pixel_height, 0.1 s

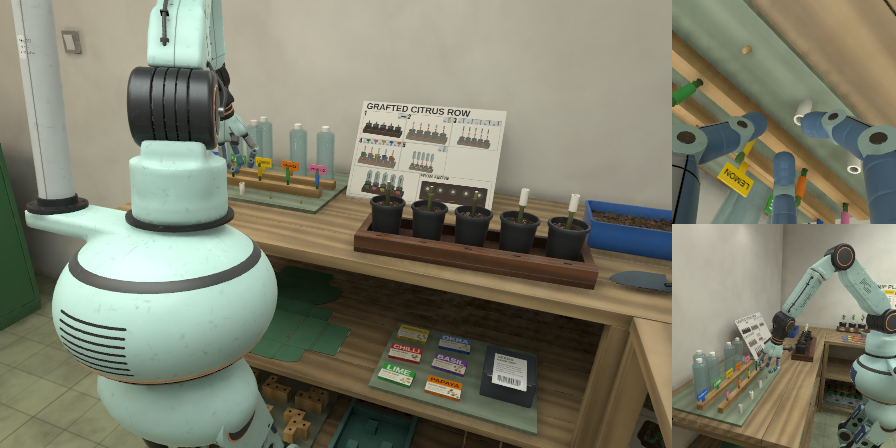R -256 362 1275, 21 94 26, -97 17 18, 29, tips 0 -23 147, 20 12 147, -20 11 147. Base. Camera 474, 1 39 92, 100 -2 0

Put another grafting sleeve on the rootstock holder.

R237170088501498501501t500500500i500500500m500499500 B500500500
